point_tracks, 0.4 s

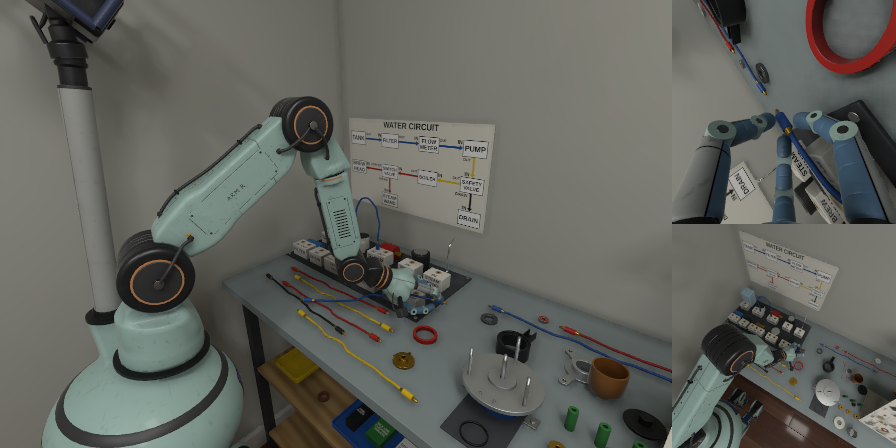R 254 195 918, 87 39 30, -42 27 87, 24, tips 0 -20 147, 17 10 147, -17 10 147. Base. Camera 590, -5 -93 -38
0: (394.7, 282.1, 0.882)
1: (438.1, 297.1, 0.899)
2: (427.1, 298.5, 0.937)
3: (0.000, -0.020, 0.147)
4: (0.017, 0.010, 0.147)
5: (-0.017, 0.010, 0.147)
base: (0.000, 0.000, 0.000)

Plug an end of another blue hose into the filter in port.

0: (396.8, 279.5, 0.892)
1: (439.8, 296.9, 0.903)
2: (428.9, 299.7, 0.939)
4: (0.018, 0.010, 0.146)
